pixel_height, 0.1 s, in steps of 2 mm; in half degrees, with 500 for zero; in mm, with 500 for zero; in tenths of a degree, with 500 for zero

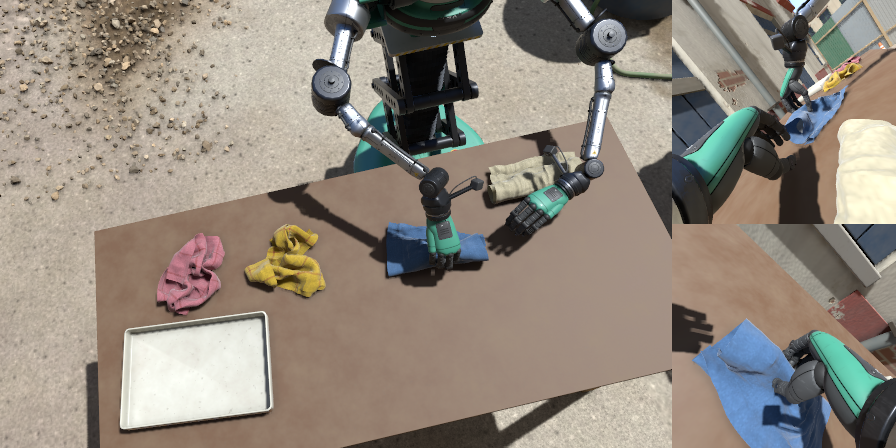R 188 1310 515, 0 100 0, 24 0 -97, 20, tips 15 29 124, 21 64 125, 4 64 125, -12 63 121, -28 64 109. L 367 1303 590, -55 75 -37, 62 66 42, 24, tips 15 -27 124, 21 -67 125, 4 -66 126, -13 -67 122, -27 -69 109. Base. Camera 2154, -6 91 42, 100 7 0

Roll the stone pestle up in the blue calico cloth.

R445251424500500500517t500491501i500509500m500508501r500510500l500511500 L513222425t500500500i500500500m500500500r500501500l500500500 B500500500
